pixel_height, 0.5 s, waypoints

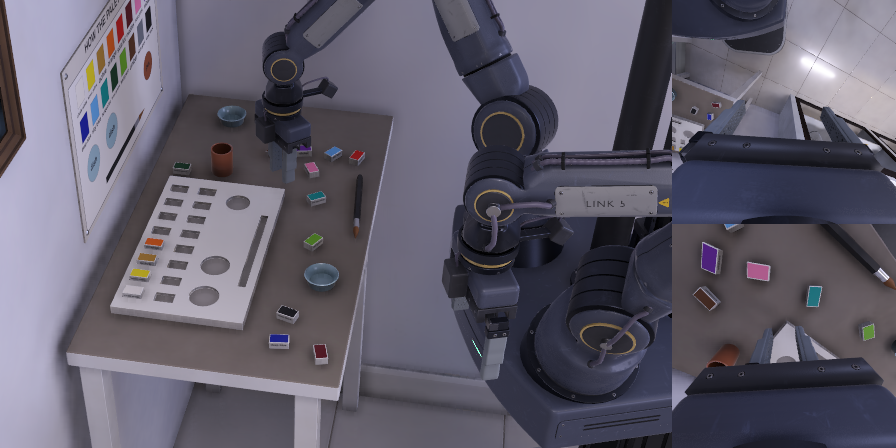R -58 1154 1594, -1 100 -1, 55 0 -83, 32. L 197 939 971, 0 100 0, 20 0 -98, 110. Base. Camera 1209, 2 62 78, 100 -3 0

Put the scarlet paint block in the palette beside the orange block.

R352141047501448499500 L474333270500500500500 B500500500
